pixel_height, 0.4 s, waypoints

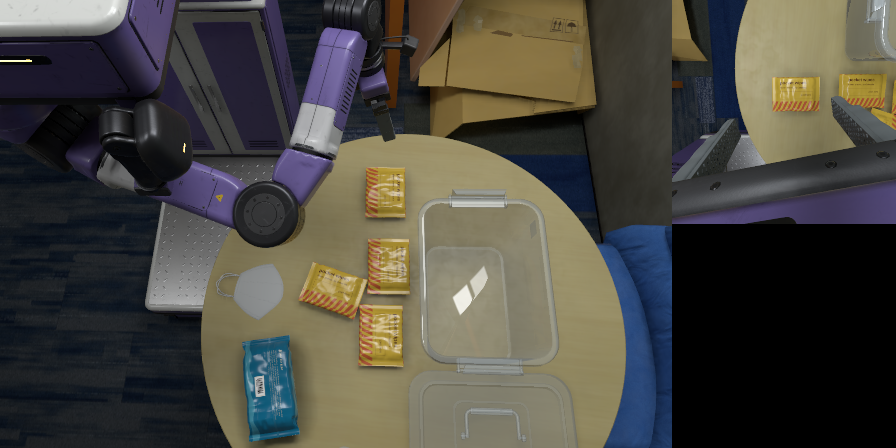R 39 910 614, 20 98 -3, 18 -7 -98, 110. Camera 1209, -5 92 38, 100 6 0

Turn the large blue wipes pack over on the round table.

R379132224499498501500
